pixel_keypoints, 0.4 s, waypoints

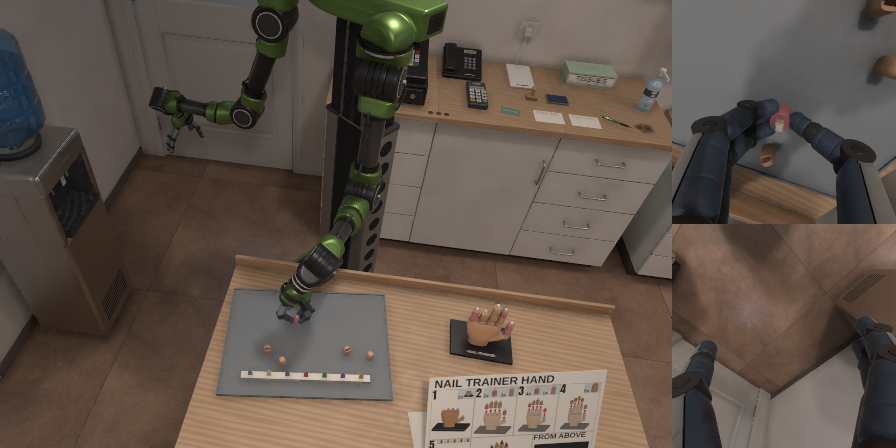R -610 -336 2136, -6 70 71, -72 46 -51, 126, tips 0 -75 146, 12 74 147, -12 74 147. L -117 271 1508, -6 70 71, -92 23 -30, 9, tips 0 12 144, 12 -13 146, -12 -14 146. Base. Camera 2182, 6 -70 -71

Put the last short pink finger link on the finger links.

R346339500366366500335386500 L508594481503635482508629482t500486494i500512495m500512495 B500500500
